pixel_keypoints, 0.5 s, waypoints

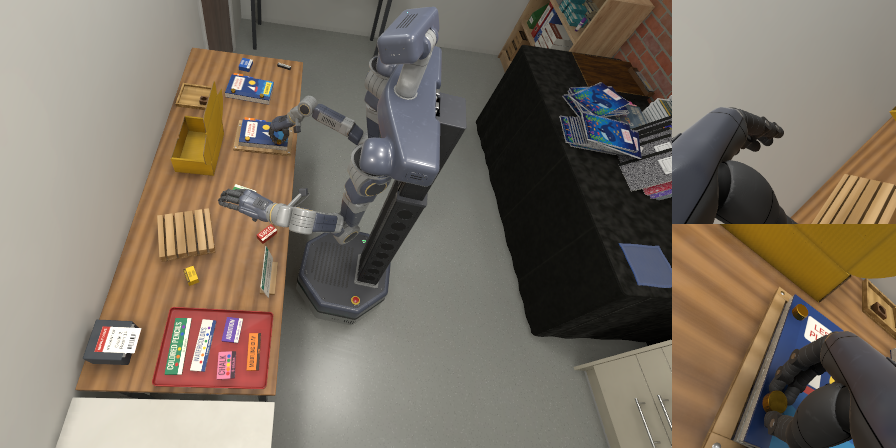R -256 -378 1686, -13 52 85, -99 -14 -7, 13, tips 16 33 124, 24 62 125, 6 59 124, -10 43 56, -22 42 51. L -294 -54 1157, -64 19 75, 66 63 41, 96, tips 15 12 123, 21 -106 124, 4 -106 125, -13 -107 122, -28 -104 102. Base. Camera 1322, 14 -51 -85

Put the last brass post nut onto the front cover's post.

R443344500443376497441372502t502511496i498492498m501499500r500499500l501499500 L423459500419491500390454500 B500500500
